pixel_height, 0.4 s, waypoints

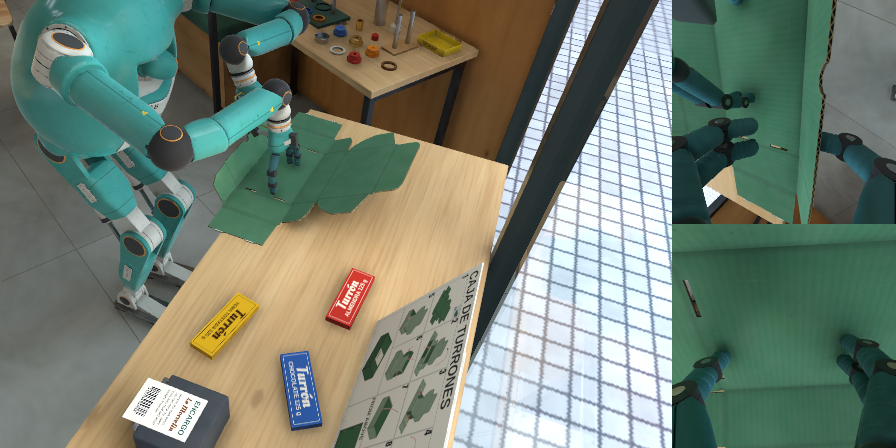R -44 940 1121, 11 99 -3, 35 -1 94, 111, tips 0 -64 145, 12 64 146, -12 63 146. L -100 900 1234, 37 90 -21, -83 43 35, 50, tips 0 35 130, 12 -31 131, -12 -31 131. Base. Camera 959, 7 70 71, 100 -10 0

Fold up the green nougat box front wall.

R281176006497500502485t500502501i500496502m500500500 L284134065496496502482t500493497i500499500m500499500 B500500500
